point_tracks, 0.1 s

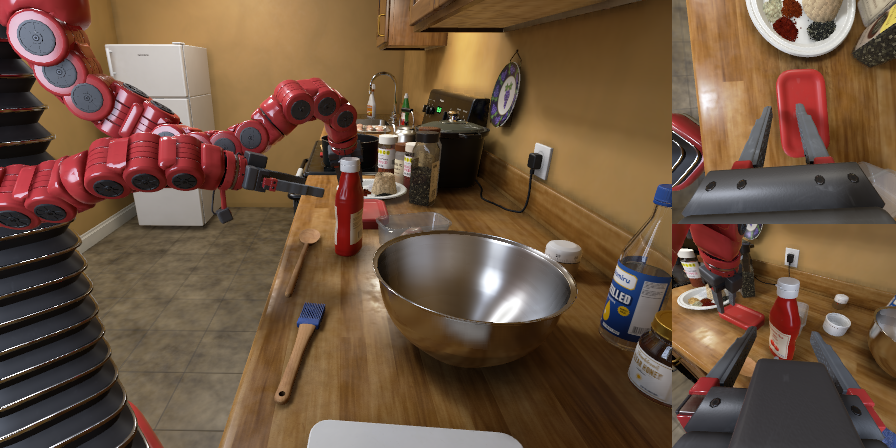R -56 -75 780, 85 12 52, 46 32 -83, 80. L 42 -92 1045, 16 68 72, 99 -15 -8, 34. Camera 374, 0 -93 -37
0: (248.6, 174.1, 0.718)
1: (297.2, 179.3, 0.822)
2: (317.4, 191.7, 0.739)
10: (344.4, 151.7, 0.959)
11: (361.1, 186.6, 1.043)
12: (340.9, 189.8, 1.047)

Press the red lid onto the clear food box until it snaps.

0: (248.6, 174.1, 0.718)
1: (297.2, 179.2, 0.822)
2: (317.4, 191.7, 0.739)
10: (344.7, 153.0, 0.960)
11: (361.3, 187.7, 1.044)
12: (341.1, 190.9, 1.049)
